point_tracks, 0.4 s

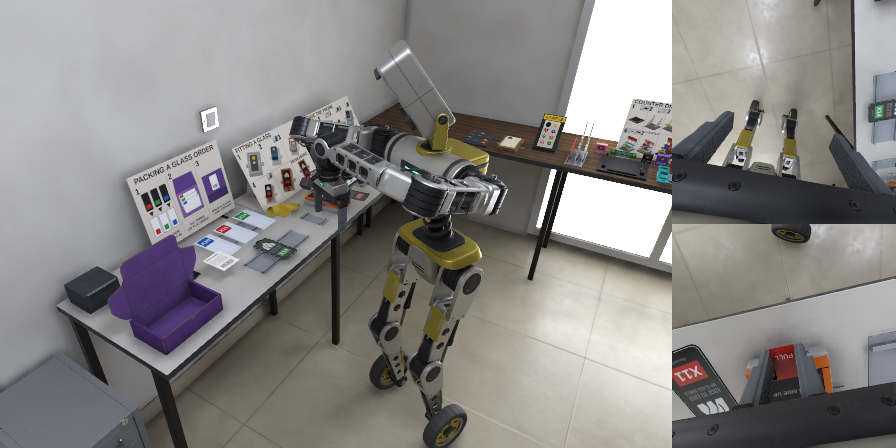R 43 -94 2006, 0 85 52, -53 44 -72, 25. L -17 -21 1294, 0 85 53, -54 -44 71, 110. Base. Camera 1021, 0 -85 -53
0: (345.5, 175.6, 1.943)
1: (347.8, 198.8, 2.022)
2: (342.4, 203.1, 1.989)
10: (328.5, 176.3, 1.231)
11: (316.8, 205.7, 1.341)
12: (341.9, 226.0, 1.248)
base: (0.000, 0.000, 0.000)

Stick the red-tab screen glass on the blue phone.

0: (345.5, 177.3, 1.947)
1: (346.4, 201.6, 2.017)
2: (344.0, 203.5, 2.002)
10: (328.5, 176.4, 1.231)
11: (316.8, 205.8, 1.341)
12: (341.9, 226.0, 1.248)
